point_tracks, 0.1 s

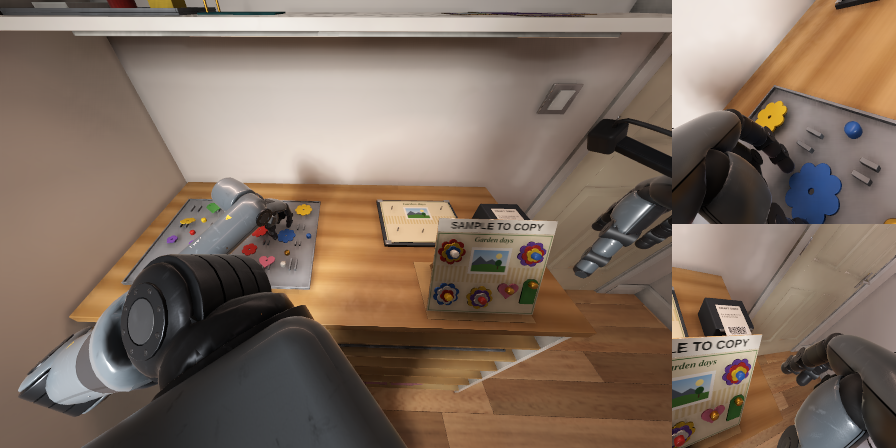R 360 30 305, 0 71 70, 81 -41 42, 96, tips 17 -13 122, 29 106 123, 6 107 125, -18 107 121. L -174 16 705, -1 72 70, -41 64 -66, 27, tips 17 -17 123, 26 -76 125, 6 -44 75, -13 -40 67. Base. Head 54 44. Camera 535, 0 -71 -70
0: (700.2, 166.6, 0.221)
1: (585.2, 266.2, 0.280)
2: (611.8, 227.2, 0.329)
3: (0.017, -0.013, 0.122)
4: (0.029, 0.106, 0.123)
5: (0.006, 0.107, 0.125)
6: (-0.018, 0.107, 0.121)
10: (272.5, 197.7, 0.621)
11: (275.3, 232.9, 0.690)
12: (283.8, 223.2, 0.720)
13: (0.017, -0.017, 0.123)
14: (0.026, -0.076, 0.125)
15: (0.006, -0.044, 0.075)
16: (-0.013, -0.040, 0.067)
base: (0.000, 0.000, 0.000)
head: (0.940, 0.776)

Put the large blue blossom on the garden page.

10: (276.0, 200.7, 0.628)
11: (278.2, 235.3, 0.696)
12: (287.0, 225.6, 0.727)
13: (0.017, -0.017, 0.124)
15: (0.006, -0.044, 0.074)
